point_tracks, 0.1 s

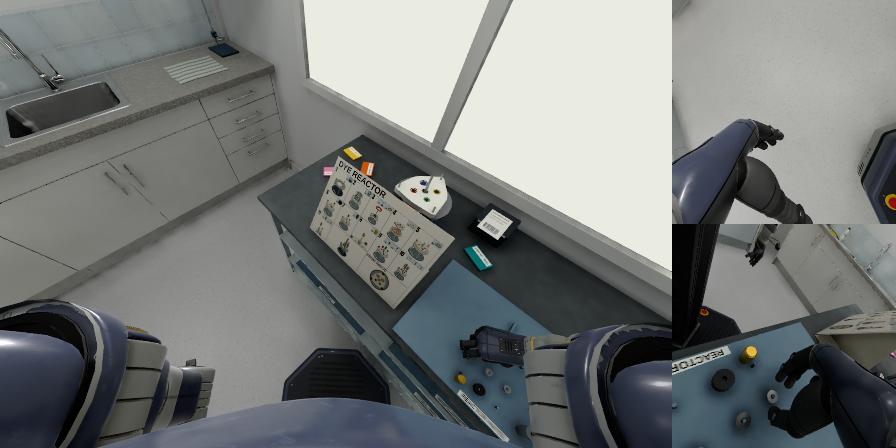R 378 353 617, 0 57 83, -95 -26 17, 31, tips 15 24 124, 24 70 126, 6 70 125, -10 40 66, -22 39 60. L -467 603 771, 43 79 44, 71 1 -70, 96, tips 15 12 123, 21 -106 124, 4 -106 125, -13 -107 122, -28 -104 102. Base. Camera 1550, 0 -57 -82
0: (502.9, 349.5, 0.518)
1: (486.0, 357.9, 0.612)
2: (465.8, 351.1, 0.621)
3: (0.015, 0.024, 0.124)
4: (0.024, 0.070, 0.126)
5: (0.006, 0.070, 0.125)
6: (-0.010, 0.040, 0.066)
7: (-0.022, 0.039, 0.060)
10: (169.0, 385.7, 0.718)
11: (200.8, 413.1, 0.730)
12: (191.0, 393.7, 0.811)
13: (0.015, 0.012, 0.123)
14: (0.021, -0.106, 0.124)
15: (0.004, -0.106, 0.125)
16: (-0.013, -0.107, 0.122)
17: (-0.028, -0.104, 0.102)
base: (0.000, 0.000, 0.000)

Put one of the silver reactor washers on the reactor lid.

0: (500.1, 350.3, 0.526)
1: (483.8, 358.4, 0.620)
2: (463.8, 351.9, 0.629)
3: (0.015, 0.023, 0.124)
7: (-0.021, 0.039, 0.060)
10: (169.1, 385.7, 0.718)
11: (200.9, 413.1, 0.730)
12: (191.0, 393.7, 0.811)
